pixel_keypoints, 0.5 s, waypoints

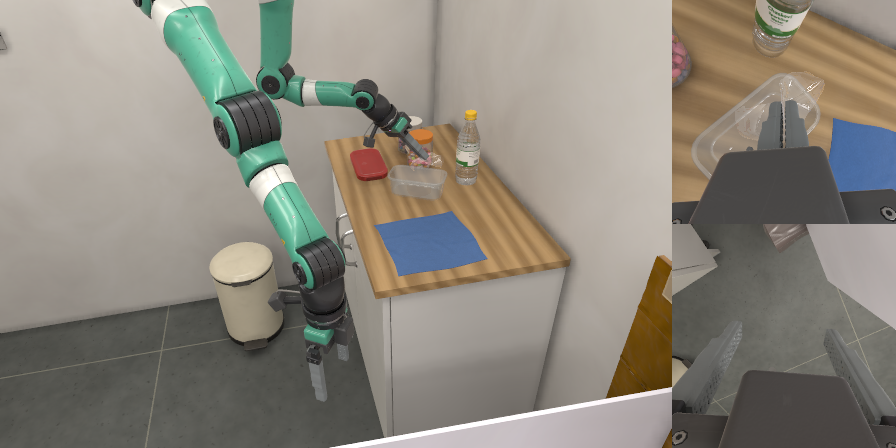R -6 258 870, 8 82 56, -42 54 -73, 80. L 240 -191 1394, 69 57 45, 43 18 -88, 2. Base. Camera 771, -8 -82 -56

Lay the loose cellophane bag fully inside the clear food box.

R490647500 L552353503580394508578394502 B500500500
